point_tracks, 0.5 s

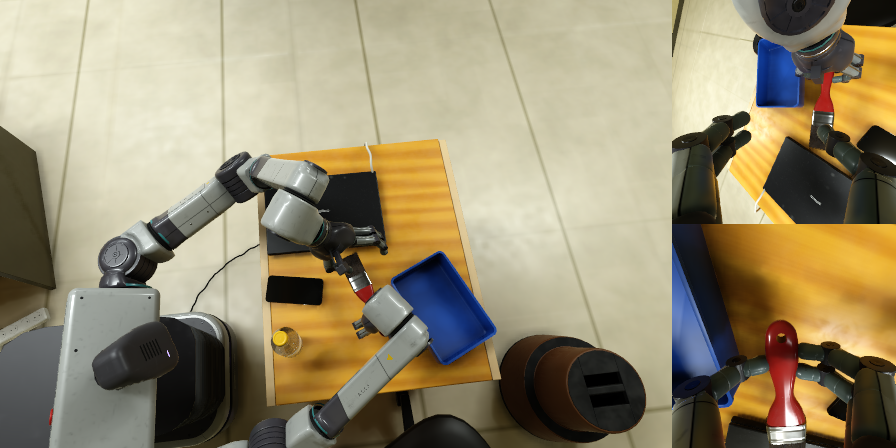R 106 240 1001, 4 32 95, -90 42 -11, 23, tips 0 -22 129, 12 20 130, -12 18 130. L 58 72 862, 59 36 72, -75 57 34, 74, tips 0 46 145, 12 -45 147, -12 -45 147. Camera 1089, 0 -35 -94
0: (381.2, 314.8, 0.887)
1: (385.6, 316.0, 1.003)
2: (370.0, 323.9, 0.998)
3: (0.000, -0.022, 0.129)
4: (0.012, 0.020, 0.130)
5: (-0.012, 0.018, 0.130)
10: (328.1, 238.3, 0.775)
11: (345.6, 268.4, 0.877)
12: (379.5, 244.7, 0.846)
13: (0.000, 0.046, 0.145)
14: (0.012, -0.045, 0.147)
15: (-0.012, -0.045, 0.147)

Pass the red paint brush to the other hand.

0: (400.4, 347.9, 0.808)
1: (413.1, 336.1, 0.919)
2: (402.5, 342.1, 0.924)
3: (0.000, -0.009, 0.122)
4: (0.012, 0.008, 0.125)
5: (-0.012, 0.007, 0.125)
10: (343.5, 274.6, 0.775)
11: (359.0, 301.6, 0.876)
12: (393.8, 278.9, 0.845)
13: (0.000, 0.047, 0.146)
